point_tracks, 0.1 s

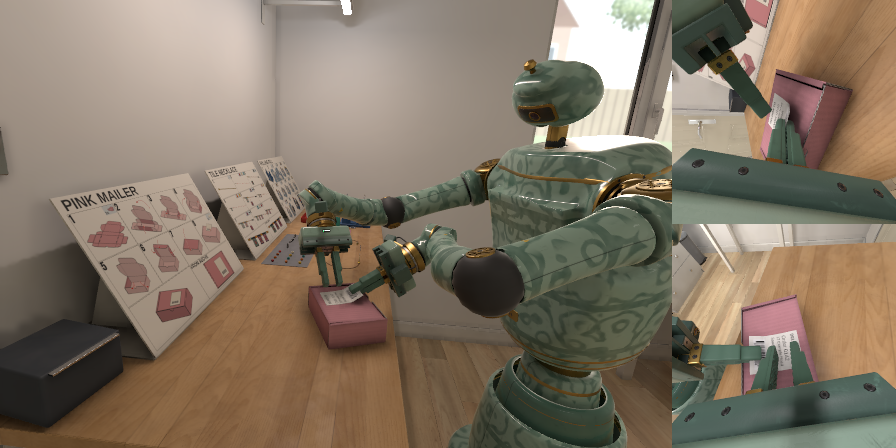R -8 118 746, 18 85 -49, -96 3 -29, 18. L 43 141 751, -87 48 -11, 41 84 35, 0. Base. Camera 377, 5 -97 -24
0: (322.2, 230.1, 0.805)
1: (339.7, 278.3, 0.751)
2: (322.4, 279.7, 0.740)
10: (402.9, 261.6, 0.764)
11: (356.9, 292.8, 0.754)
12: (353.2, 285.5, 0.747)
base: (0.000, 0.000, 0.000)

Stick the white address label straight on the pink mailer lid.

0: (324.2, 238.9, 0.799)
1: (341.9, 288.1, 0.745)
2: (324.5, 289.6, 0.734)
10: (403.0, 262.1, 0.765)
11: (356.9, 293.0, 0.755)
12: (353.2, 285.7, 0.748)
